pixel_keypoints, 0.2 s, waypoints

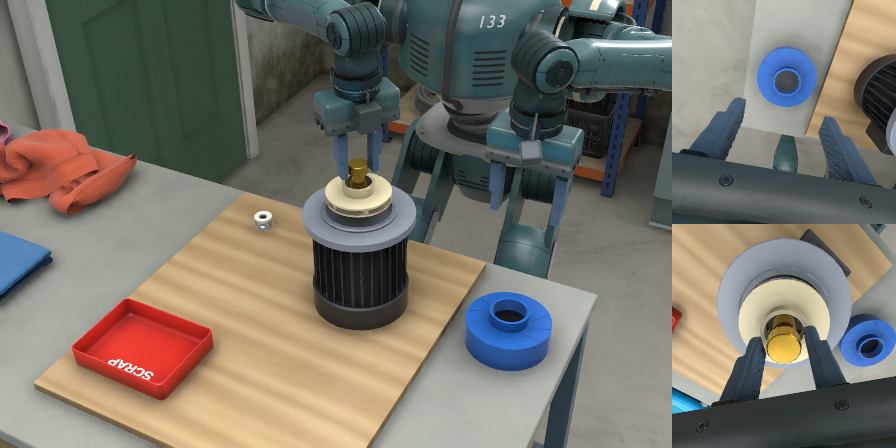R 32 -84 1252, 3 80 59, 92 -26 31, 38. L 251 -22 1149, 3 81 59, -88 -26 40, 70. Base. Camera 936, -3 -81 -59

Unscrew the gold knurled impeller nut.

R520300500501412509541412491 L698355500 B500500500
